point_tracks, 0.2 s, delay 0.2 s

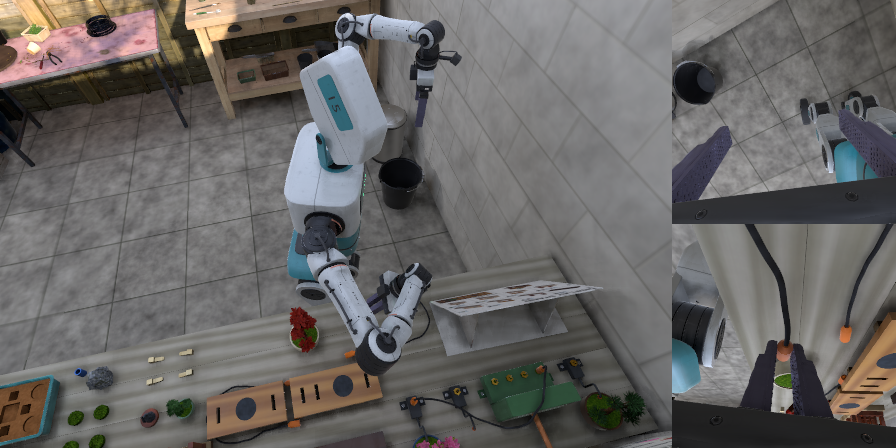R 94 289 1221, -55 54 64, 6 79 -61, 17. L 283 -389 1253, 6 56 82, -12 82 -55, 128. Base. Camera 1273, -6 -56 -83
0: (386.6, 295.1, 1.144)
1: (362.8, 304.9, 1.232)
2: (364.0, 315.3, 1.209)
10: (422.9, 77.5, 1.154)
11: (418.0, 123.4, 1.212)
12: (417.9, 95.1, 1.294)
base: (0.000, 0.000, 0.000)

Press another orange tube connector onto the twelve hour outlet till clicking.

0: (403.5, 310.2, 1.069)
1: (385.6, 324.9, 1.160)
2: (386.3, 330.8, 1.147)
10: (422.9, 77.5, 1.154)
11: (418.0, 123.4, 1.212)
12: (417.9, 95.0, 1.294)
